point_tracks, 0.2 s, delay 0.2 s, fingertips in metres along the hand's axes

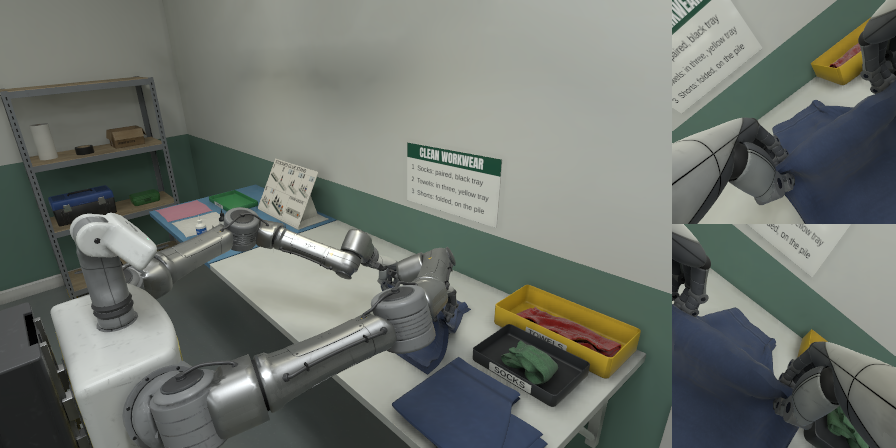R 294 269 1280, 10 91 40, 79 -32 53, 5, tips 18 44 133, 24 65 134, 6 65 135, -11 62 131. L 175 216 1427, 10 91 40, -78 32 -53, 6, tips 18 -44 133, 24 -66 135, 7 -66 135, -11 -64 131. Base. Camera 851, -6 -92 -38
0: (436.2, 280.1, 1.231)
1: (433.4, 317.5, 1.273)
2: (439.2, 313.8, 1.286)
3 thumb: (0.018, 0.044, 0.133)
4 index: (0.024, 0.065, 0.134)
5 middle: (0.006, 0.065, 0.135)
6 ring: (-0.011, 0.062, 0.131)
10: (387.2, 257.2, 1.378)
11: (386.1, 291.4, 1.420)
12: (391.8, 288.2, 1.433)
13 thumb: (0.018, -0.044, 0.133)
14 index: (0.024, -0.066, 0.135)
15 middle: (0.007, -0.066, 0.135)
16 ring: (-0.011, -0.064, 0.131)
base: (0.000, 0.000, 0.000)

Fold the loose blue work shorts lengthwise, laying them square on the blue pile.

0: (436.9, 268.7, 1.218)
1: (434.3, 306.6, 1.260)
2: (439.0, 303.7, 1.271)
3 thumb: (0.019, 0.055, 0.129)
4 index: (0.023, 0.058, 0.132)
5 middle: (0.006, 0.062, 0.134)
6 ring: (-0.011, 0.061, 0.131)
10: (387.2, 246.6, 1.365)
11: (386.4, 281.1, 1.408)
12: (390.9, 278.7, 1.418)
13 thumb: (0.019, -0.055, 0.129)
14 index: (0.023, -0.057, 0.132)
15 middle: (0.006, -0.062, 0.134)
16 ring: (-0.011, -0.061, 0.131)
